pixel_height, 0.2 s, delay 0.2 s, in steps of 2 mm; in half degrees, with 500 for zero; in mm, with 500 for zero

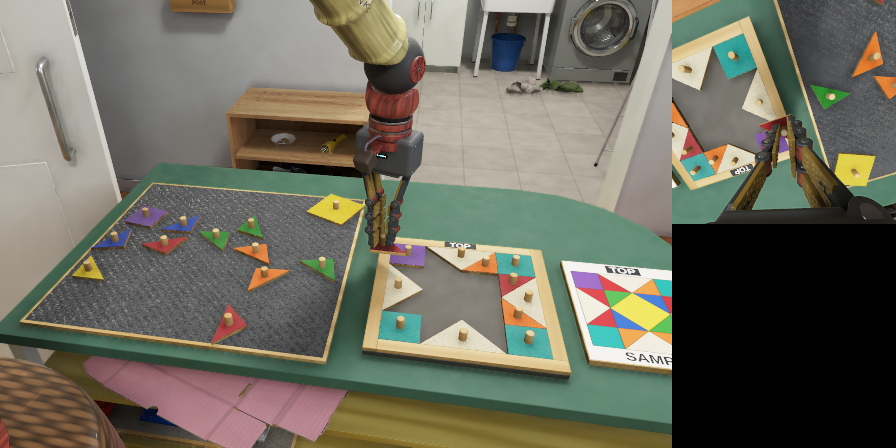R 74 495 728, -1 100 0, -89 -1 46, 10. Camera 1430, -1 55 84, 100 1 0

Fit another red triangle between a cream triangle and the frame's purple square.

R436236461500500499497
